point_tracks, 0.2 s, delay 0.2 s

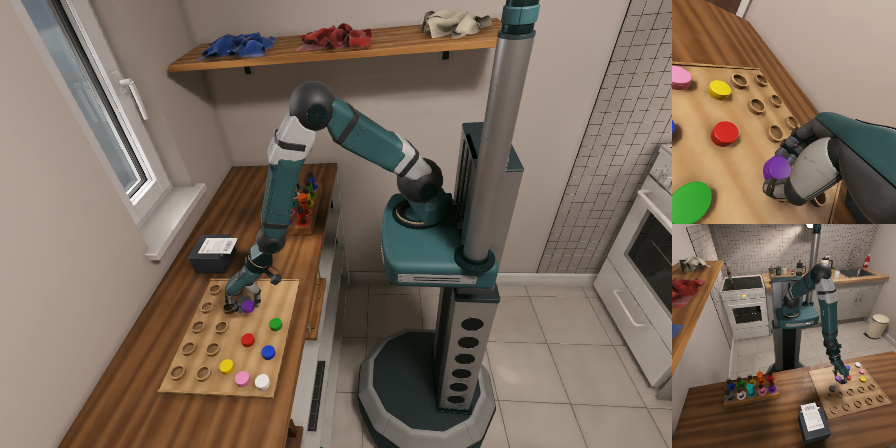R -253 232 1051, 10 77 62, -97 21 -11, 29, tips 15 24 125, 21 68 125, 4 67 126. Base. Camera 870, -10 -78 -62
0: (235.2, 275.5, 0.976)
1: (255.0, 302.3, 1.054)
2: (237.8, 306.4, 1.048)
3: (0.015, 0.024, 0.125)
4: (0.021, 0.068, 0.125)
5: (0.004, 0.067, 0.126)
base: (0.000, 0.000, 0.000)

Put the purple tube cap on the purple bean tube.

0: (244.0, 243.8, 1.025)
1: (259.7, 273.0, 1.100)
2: (248.3, 274.2, 1.100)
3: (0.015, 0.032, 0.123)
4: (0.021, 0.064, 0.124)
5: (0.004, 0.064, 0.124)
